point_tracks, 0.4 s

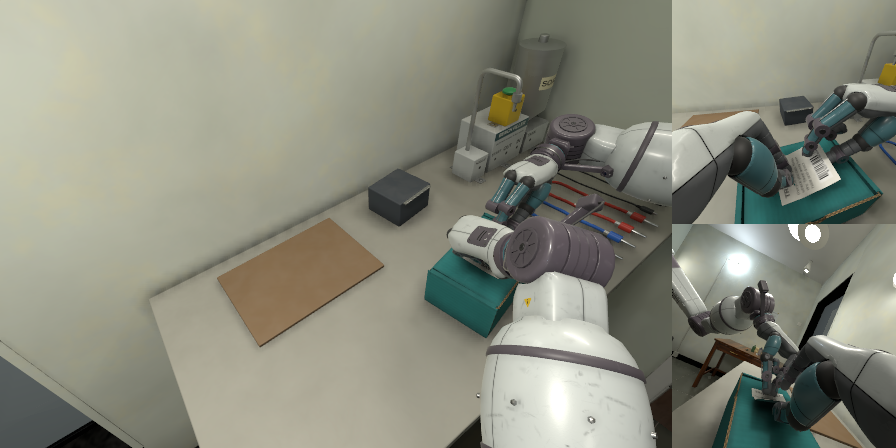R 321 11 683, -41 90 17, -72 -20 -67, 11, tips 21 36 153, 23 80 155, 9 54 93. L 276 62 663, 40 41 82, 71 43 -56, 0, tips 23 -47 154, 26 -61 154, 9 -54 84. Base. Camera 1471, -8 -74 -67
0: (532.5, 171.1, 0.663)
1: (504.4, 230.0, 0.693)
2: (498.0, 227.0, 0.673)
3: (0.021, 0.036, 0.153)
4: (0.023, 0.080, 0.155)
5: (0.009, 0.054, 0.093)
10: (478.1, 231.1, 0.564)
11: (487.4, 258.7, 0.657)
12: (477.3, 253.5, 0.668)
13: (0.023, -0.047, 0.154)
14: (0.026, -0.061, 0.154)
15: (0.009, -0.054, 0.084)
base: (0.000, 0.000, 0.000)

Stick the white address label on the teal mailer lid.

0: (531.8, 171.3, 0.663)
1: (503.6, 230.1, 0.694)
2: (497.5, 227.2, 0.674)
3: (0.022, 0.037, 0.153)
10: (477.2, 233.8, 0.568)
11: (486.6, 261.1, 0.661)
12: (476.6, 256.0, 0.672)
13: (0.022, -0.052, 0.152)
14: (0.026, -0.059, 0.153)
base: (0.000, 0.000, 0.001)
